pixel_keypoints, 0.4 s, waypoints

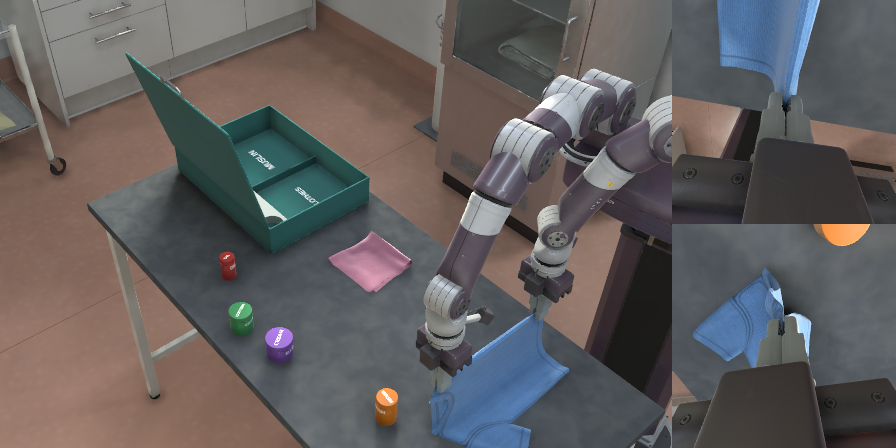R 197 294 1476, 4 77 64, -63 -48 61, 4. L 411 176 1606, 2 76 64, -63 -49 60, 6. Base. Camera 1317, 0 -75 -66

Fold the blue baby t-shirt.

R591665531595737525589729523 L693566525681624523693637520 B500500500
